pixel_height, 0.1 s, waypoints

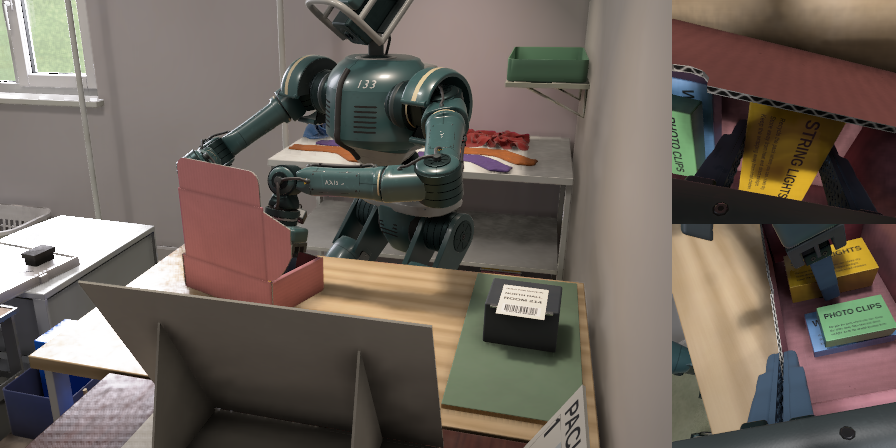R -204 526 1377, 59 67 -45, -60 0 -80, 2. L -136 569 1240, -16 97 -20, 79 0 -61, 59. Base. Camera 594, -1 34 94, 100 2 0

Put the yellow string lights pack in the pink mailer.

R246238067499501499498 L272283022500500500499 B500500500
